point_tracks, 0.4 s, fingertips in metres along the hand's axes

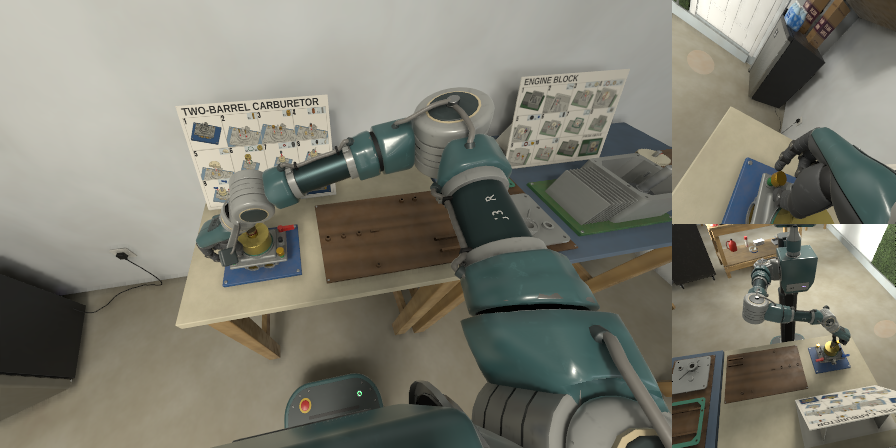R -250 77 529, -2 59 81, -100 -4 0, 10, tips 9 29 125, 22 63 126, 7 45 69, -10 41 62, -21 40 56. Base. Head -10 52. Camera 543, 0 -61 -79
0: (206.3, 226.6, 0.432)
1: (235.4, 255.9, 0.529)
2: (222.8, 255.4, 0.529)
3 thumb: (0.009, 0.029, 0.125)
4 index: (0.022, 0.063, 0.126)
5 middle: (0.007, 0.045, 0.069)
6 ring: (-0.010, 0.041, 0.062)
7 little: (-0.021, 0.040, 0.056)
base: (0.000, 0.000, 0.000)
head: (-0.175, 0.908)

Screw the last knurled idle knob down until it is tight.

0: (206.2, 226.6, 0.432)
1: (233.2, 255.8, 0.529)
2: (224.8, 255.5, 0.529)
3 thumb: (0.009, 0.044, 0.124)
4 index: (0.024, 0.050, 0.124)
